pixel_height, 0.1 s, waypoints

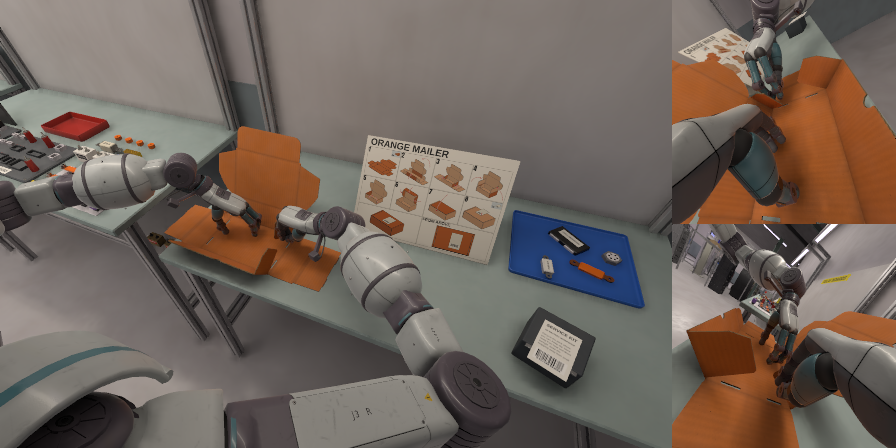R -174 723 676, -35 90 28, -72 -44 53, 0, tips 21 51 153, 30 66 155, 6 66 153. L -341 750 734, 0 100 1, -100 0 4, 71, tips 21 -14 153, 29 -110 154, 6 -101 154. Base. Camera 772, -2 71 71, 100 3 0

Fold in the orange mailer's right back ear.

R277232026479493475500t501503500i500498500m500501500 L238234000500500501485t501494500i500507500m500500501 B500500500
